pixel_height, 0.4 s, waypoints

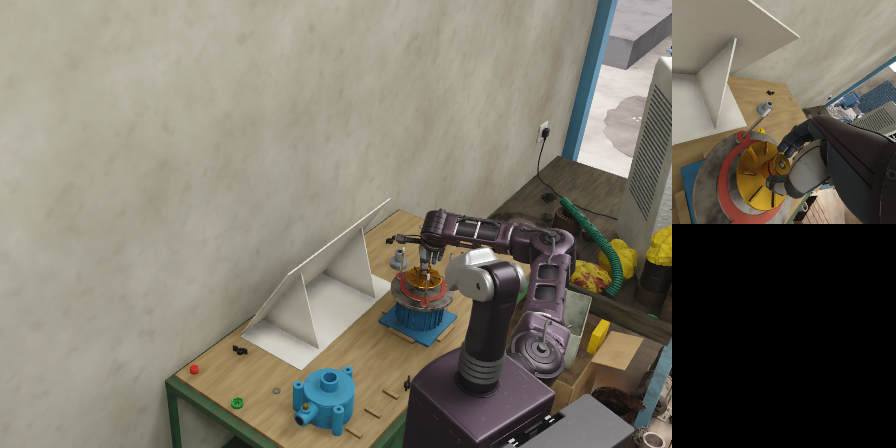R 265 1052 1451, 0 100 0, 13 0 99, 32, tips 12 17 105, 18 61 105, 3 62 105, -11 61 103, -24 62 91. Base. Camera 1238, 2 54 84, 100 -5 0

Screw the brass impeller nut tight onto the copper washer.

R424265187500482500499t501501500i500499500m500499500r500501500l500501500 B500500500
